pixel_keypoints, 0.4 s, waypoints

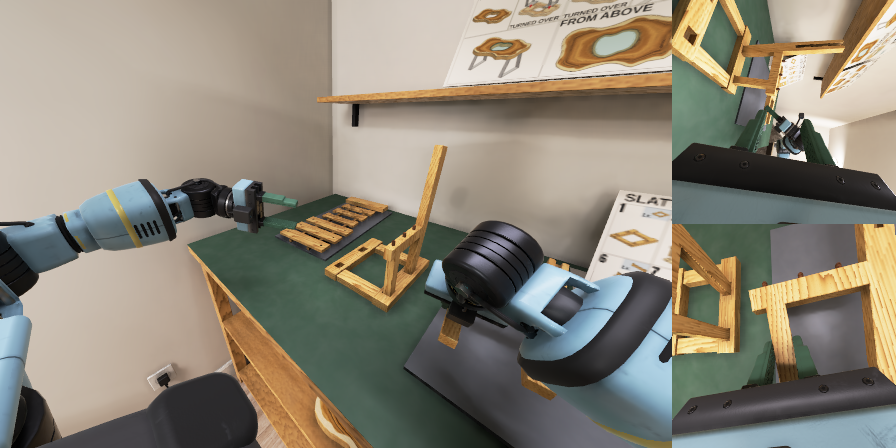R 222 152 410, 27 53 81, 83 30 -48, 26. L -101 -22 507, 98 18 -1, 14 -81 -56, 49. Base. Head 43 26. Camera 435, 0 -90 -44

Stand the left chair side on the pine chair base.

R663516233606535336619539384 L434362301495385268485430315 B500500500 E499500
